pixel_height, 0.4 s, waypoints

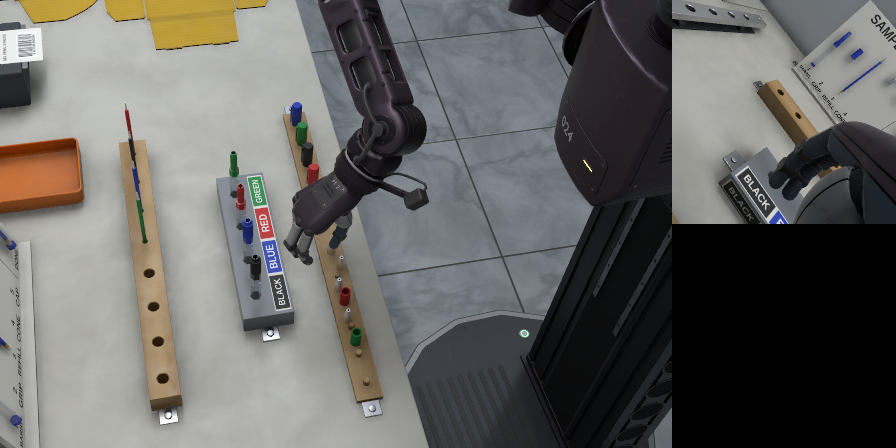R 41 1032 740, -2 100 1, -88 -1 -48, 30, tips 12 18 104, 20 60 105, 6 60 105, -8 34 55, -18 32 50. Base. Camera 1146, 5 80 60, 100 -6 0

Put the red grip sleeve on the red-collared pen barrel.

R346284052499487498500t500499500m500500500r500500499l501500499 B500500500
